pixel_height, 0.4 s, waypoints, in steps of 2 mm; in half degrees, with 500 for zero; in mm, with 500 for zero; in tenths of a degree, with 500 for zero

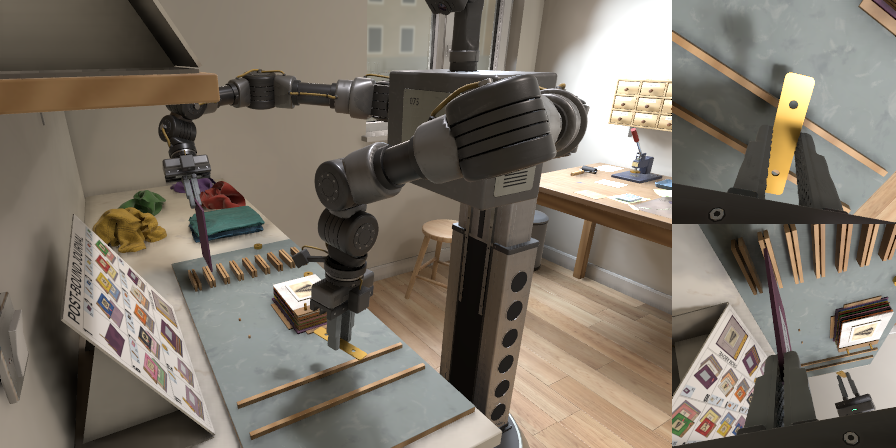R -359 341 1033, 29 77 -56, 89 -1 45, 3. L 1 461 632, -7 100 2, 66 3 75, 21. Base. Camera 1371, 0 36 93, 100 1 0

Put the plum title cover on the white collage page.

R234195518490520481497 L347306469503447503479 B500500500
